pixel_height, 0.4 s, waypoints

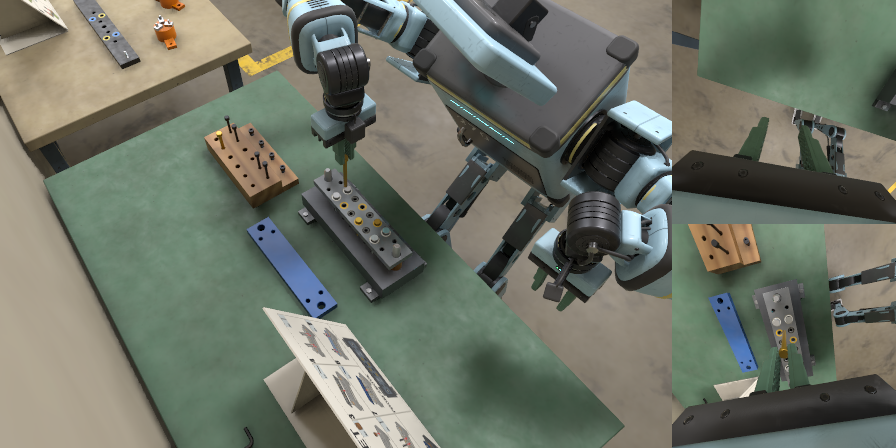R -6 794 706, 0 100 1, 82 0 57, 12. L 346 855 435, 0 100 -1, -65 1 76, 42. Base. Camera 1028, -2 82 57, 100 3 0

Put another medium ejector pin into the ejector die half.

R362171211500500500488 L550292173 B500500500
